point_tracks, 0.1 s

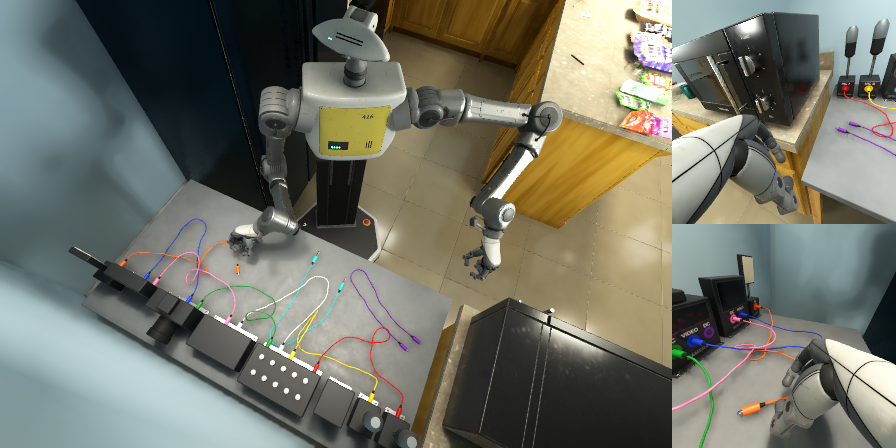R -372 112 1254, -25 80 54, -90 -39 17, 10, tips 17 32 122, 18 70 123, 6 47 80, -11 44 71. L 469 162 1147, -39 54 74, -32 -84 44, 10, tips 17 -32 123, 18 -70 124, 7 -47 81, -11 -43 71. Base. Camera 1229, 4 -47 -88
0: (241.8, 227.3, 1.189)
1: (242.1, 253.7, 1.251)
2: (235.5, 250.5, 1.256)
3: (0.017, 0.032, 0.122)
4: (0.018, 0.070, 0.123)
5: (0.006, 0.047, 0.080)
6: (-0.011, 0.044, 0.071)
10: (493.2, 252.7, 1.058)
11: (465.5, 264.8, 1.154)
12: (469.8, 272.6, 1.140)
13: (0.017, -0.032, 0.123)
14: (0.018, -0.070, 0.124)
15: (0.007, -0.047, 0.081)
16: (-0.011, -0.043, 0.071)
base: (0.000, 0.000, 0.000)

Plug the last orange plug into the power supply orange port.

0: (241.1, 228.2, 1.191)
1: (242.1, 254.6, 1.253)
2: (235.3, 251.6, 1.258)
5: (0.006, 0.047, 0.079)
6: (-0.011, 0.044, 0.072)
10: (493.2, 252.5, 1.058)
11: (465.5, 264.7, 1.154)
12: (469.8, 272.5, 1.140)
13: (0.017, -0.031, 0.123)
14: (0.017, -0.070, 0.124)
